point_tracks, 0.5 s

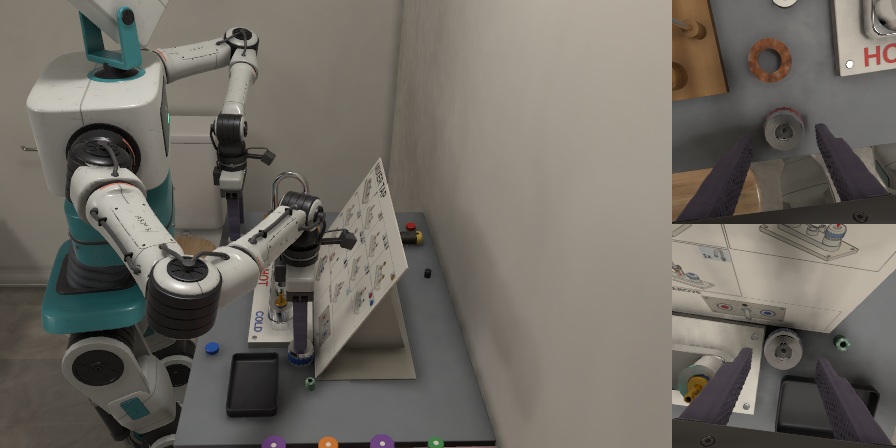R -67 198 1109, -3 85 53, 4 53 -85, 69. L -241 7 1424, -3 85 53, 4 53 -85, 68. Base. Camera 840, 3 -85 -53
0: (299.4, 277.0, 1.045)
1: (299.7, 311.9, 1.146)
2: (299.3, 343.9, 1.071)
10: (233.3, 182.6, 1.360)
11: (234.2, 236.0, 1.386)
12: (238.1, 216.6, 1.461)
base: (0.000, 0.000, 0.000)

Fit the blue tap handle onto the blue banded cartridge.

0: (299.2, 284.3, 1.054)
1: (299.8, 318.2, 1.155)
2: (299.4, 350.5, 1.080)
10: (233.3, 182.7, 1.360)
11: (234.2, 236.1, 1.387)
12: (238.1, 216.7, 1.461)
